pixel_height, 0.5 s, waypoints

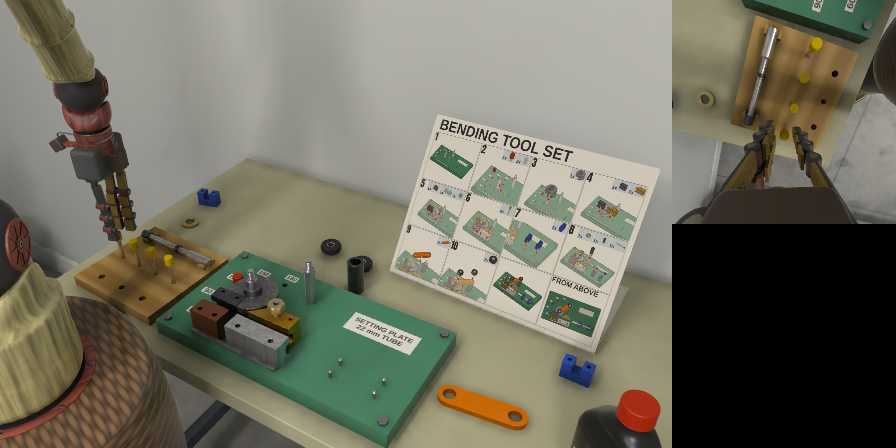R -436 656 1001, 0 100 -1, -25 0 -97, 27. Base. Camera 754, -2 55 83, 100 3 0

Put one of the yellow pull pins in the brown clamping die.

R118230087500500500473 B500500500
